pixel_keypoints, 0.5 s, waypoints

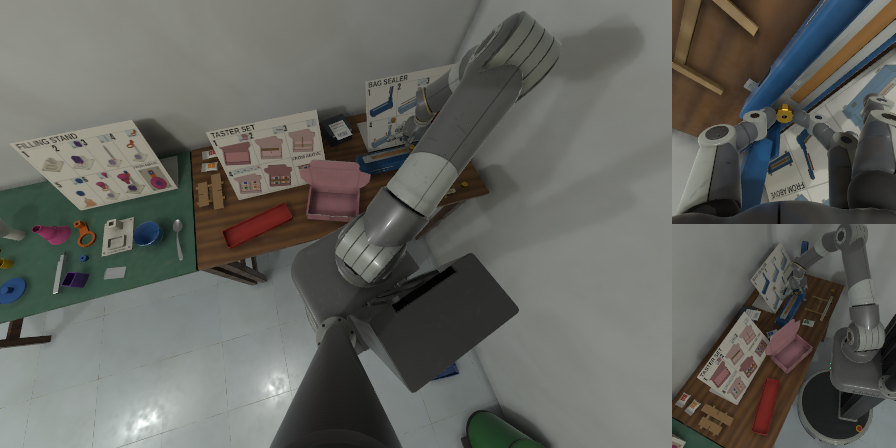R 343 -352 1005, 13 20 97, -79 -57 22, 20, tips 0 -22 175, 30 106 171, 0 21 178, -30 99 174. Camera 912, 0 -36 -93

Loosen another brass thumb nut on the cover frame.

R580358501579387497570377502t500498500i500499501m500503500r500501500
